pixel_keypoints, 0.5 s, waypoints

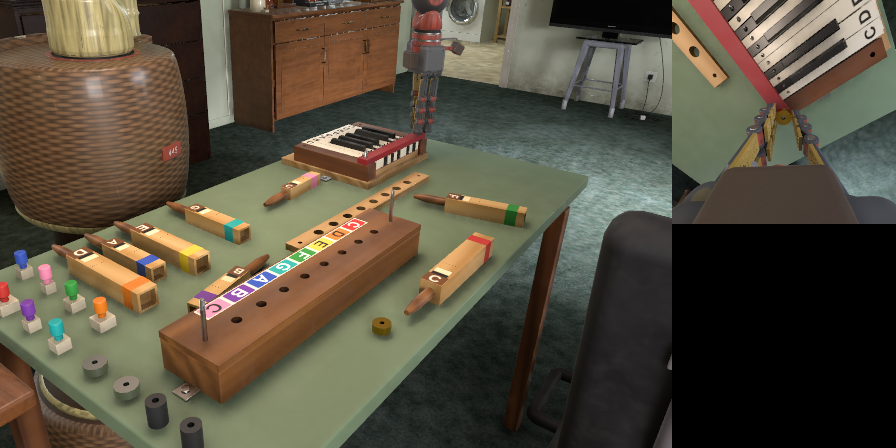R 194 -238 1352, -2 90 44, -37 -42 83, 25. Base. Camera 468, 3 -90 -44

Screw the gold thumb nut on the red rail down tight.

R586270500589352499574343501 B500500500
